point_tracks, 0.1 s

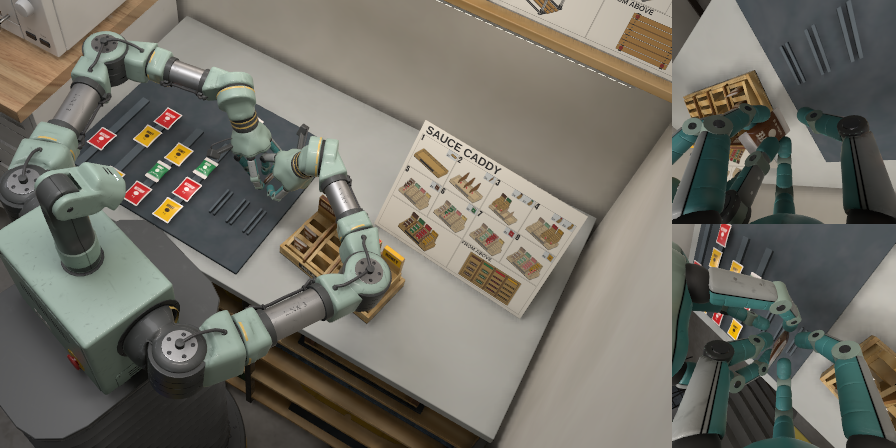R -143 -105 1728, -49 12 86, 66 70 27, 29, tips 0 -22 147, 19 11 146, -20 11 146. L -171 -112 1747, 16 69 70, -84 -28 47, 37, tips 0 25 146, 24 -13 147, -24 -13 147. Base. Camera 1575, 9 -54 -84
0: (295.7, 167.3, 1.624)
1: (265.1, 169.4, 1.721)
2: (279.7, 184.9, 1.734)
3: (0.000, -0.022, 0.147)
4: (0.019, 0.011, 0.146)
5: (-0.020, 0.011, 0.146)
10: (248.2, 134.5, 1.662)
11: (251.2, 171.6, 1.760)
12: (270.8, 177.7, 1.733)
13: (0.000, 0.025, 0.146)
14: (0.024, -0.013, 0.147)
15: (-0.024, -0.013, 0.147)
base: (0.000, 0.000, 0.000)

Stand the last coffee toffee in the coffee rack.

0: (295.5, 167.3, 1.624)
1: (266.2, 170.9, 1.722)
2: (278.1, 183.4, 1.733)
3: (0.000, -0.018, 0.147)
4: (0.016, 0.009, 0.146)
5: (-0.016, 0.009, 0.146)
10: (248.1, 134.5, 1.662)
11: (253.8, 172.4, 1.757)
12: (268.2, 176.8, 1.737)
13: (0.000, 0.026, 0.147)
14: (-0.014, -0.007, 0.128)
15: (0.013, -0.007, 0.128)
